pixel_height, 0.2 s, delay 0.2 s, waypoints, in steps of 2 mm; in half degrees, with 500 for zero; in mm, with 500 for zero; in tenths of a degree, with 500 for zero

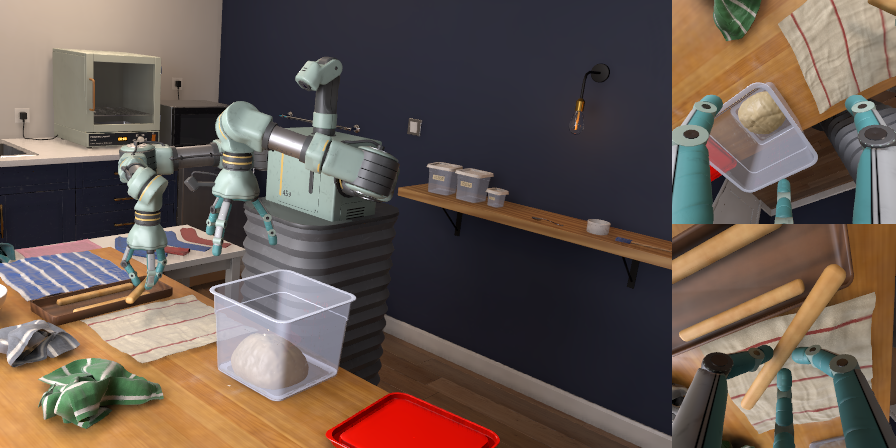R -415 599 1578, 0 100 0, 100 0 -5, 24, tips 0 -23 146, 16 10 145, -16 10 146. L -178 406 1358, 0 100 0, -71 0 70, 142, tips 0 82 147, 71 -41 147, -71 -41 147. Base. Camera 1579, 2 25 97, 100 -9 0

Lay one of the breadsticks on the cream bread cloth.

R161284490500471500485t500505498i498496499m504496498 L233238586500500500500 B500501500
